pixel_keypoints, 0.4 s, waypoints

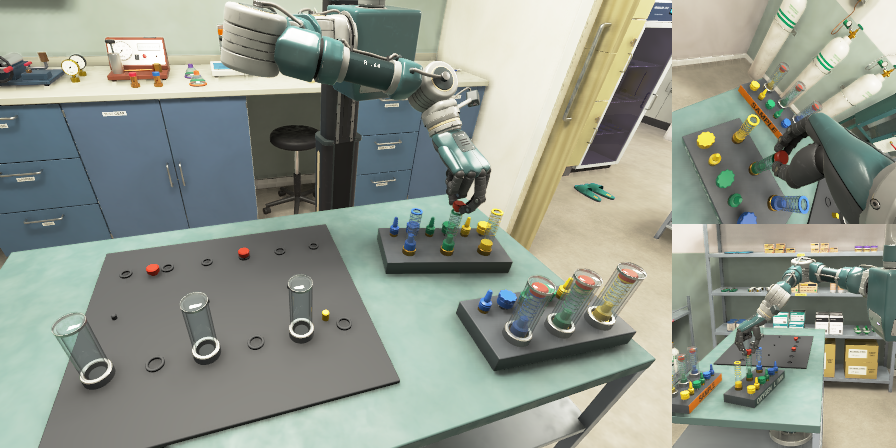R 241 -41 687, -1 85 53, 54 46 -71, 14, tips 15 31 124, 24 57 125, 6 61 125, -11 43 56, -22 42 51. Base. Camera 501, 4 -82 -57

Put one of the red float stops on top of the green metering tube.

R634388513617472505626479518t502516495i498492497m500490495r500500499l500500500 B500500500
